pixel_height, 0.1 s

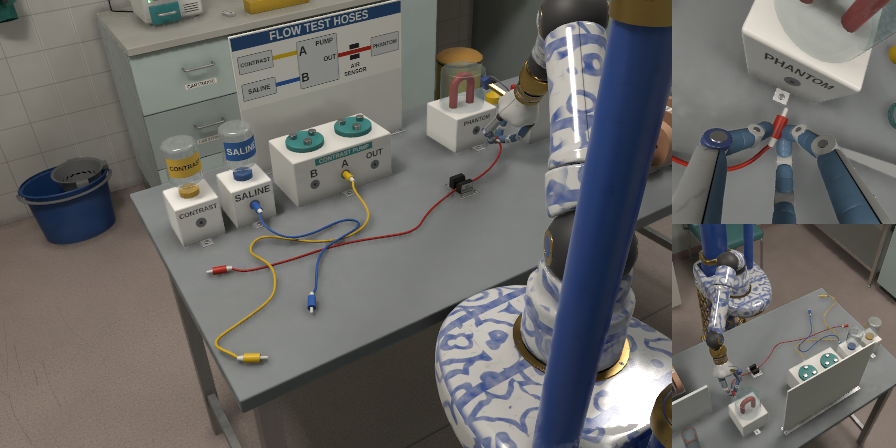R 338 668 1284, -19 87 46, 92 0 38, 6, tips 0 -22 145, 7 1 148, -3 2 145. Base. Camera 720, -4 57 82, 100 6 0

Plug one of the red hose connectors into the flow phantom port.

R497135052500497500517t500520490i468484473m526485477 B500500500
